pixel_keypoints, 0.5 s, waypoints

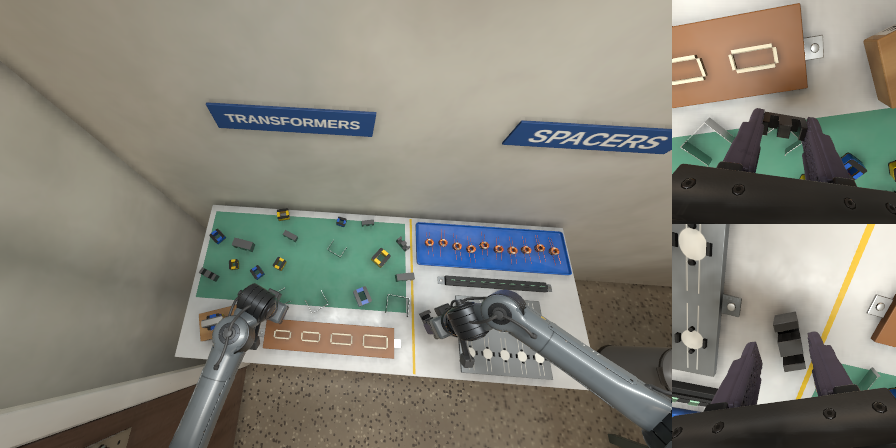R 292 289 822, 0 36 93, -93 34 -13, 49. L -178 253 833, 0 36 93, -92 -37 14, 41. Base. Head 0 69. Camera 1733, 0 -36 -93

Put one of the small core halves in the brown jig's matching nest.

R615645500610641500589655500 L435664482434662481453665489 B500500500
